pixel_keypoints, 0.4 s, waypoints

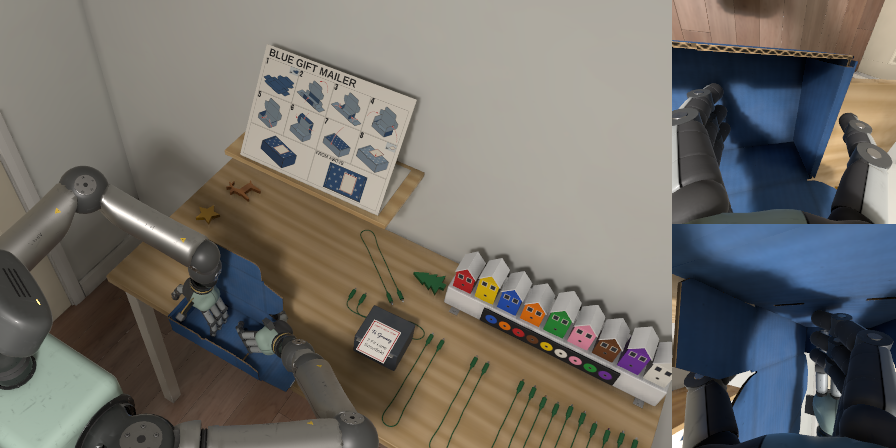R -202 257 1658, -50 -19 85, -78 53 -34, 55, tips 0 -37 145, 23 36 147, 0 36 146, -23 36 146. L -361 226 1671, -25 54 80, -83 -54 11, 121, tips 0 70 145, 23 -69 147, 0 -69 147, -23 -68 147. Base. Camera 2243, 3 -66 -75

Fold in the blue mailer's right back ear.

R457660496446637500423667493t500500500i500508501m500499500r500500500 L366600507343611507383653506t500500500i500501500m500501500r500500500 B500500500
